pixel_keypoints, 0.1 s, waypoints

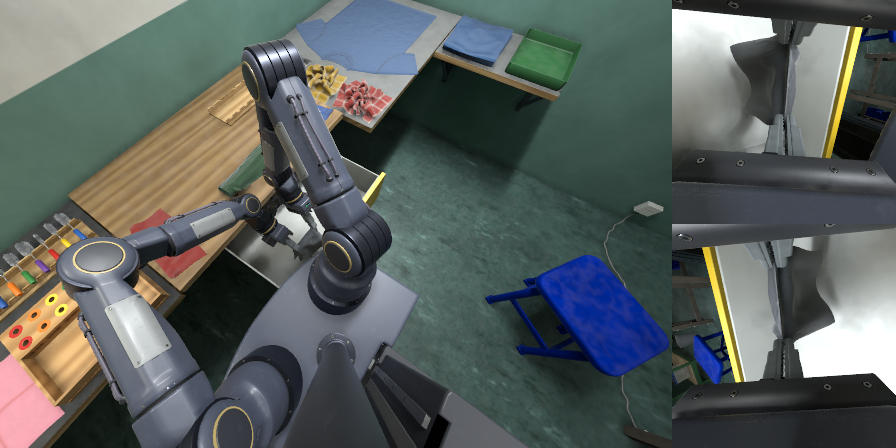R -85 2 823, 41 69 60, -69 -20 70, 2. L -142 77 786, 51 56 66, 69 20 -70, 3. Base. Head -55 66. Camera 1533, 0 -40 -91

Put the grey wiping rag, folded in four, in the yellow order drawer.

R460465511478502514476501505 L436507514461535515458534506 B500500500 E501500
